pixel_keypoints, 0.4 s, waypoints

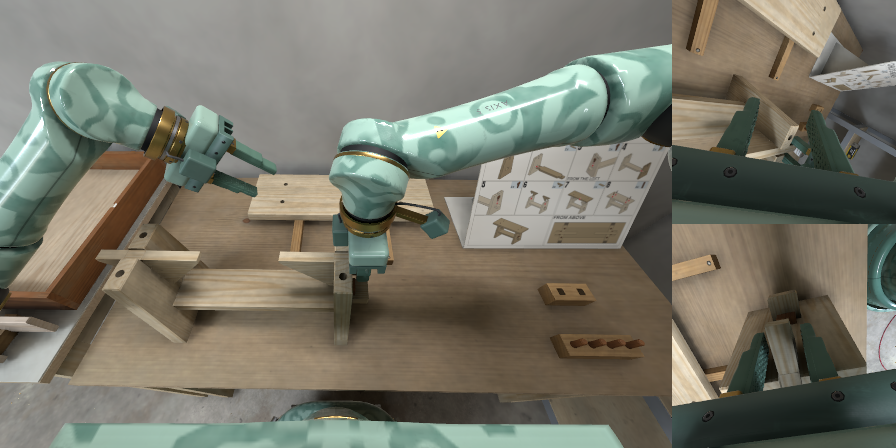R 44 67 416, 3 61 79, -1 79 -61, 33. L -130 -77 417, 68 28 68, 68 -58 -45, 48. Base. Head 0 52. Camera 1328, 0 -61 -79

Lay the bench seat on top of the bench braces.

R531491500523537500525579500 L345378499434411500412450500 B500500500
